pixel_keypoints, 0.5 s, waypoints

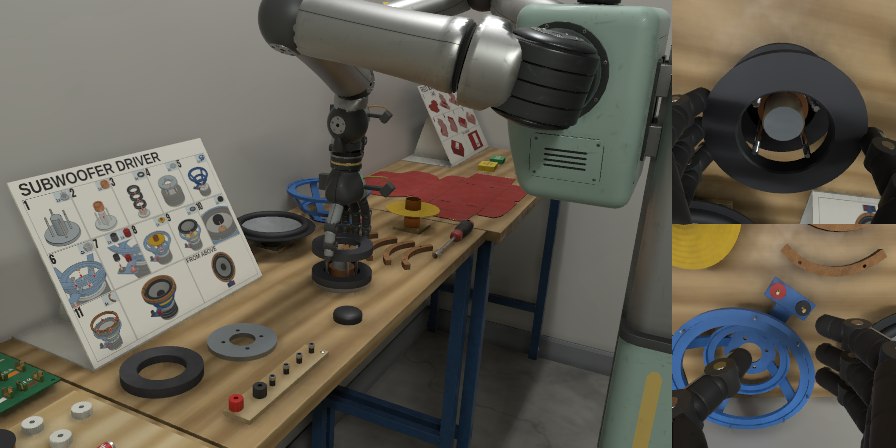R 37 -145 1542, -3 95 32, -43 28 -86, 48, tips 0 -34 145, 23 32 147, 0 32 147, -23 32 147. L 14 35 1281, -3 95 31, -40 27 -88, 113, tips 0 67 145, 23 -59 147, 0 -64 147, -23 -60 147. Base. Camera 1380, 3 -95 -32

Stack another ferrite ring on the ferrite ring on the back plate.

R516331500521403502508412498t500500500i500500499m500500499r500500499 L507466513493569518517540507t500470502i500514501m500519502r500516501 B500499500
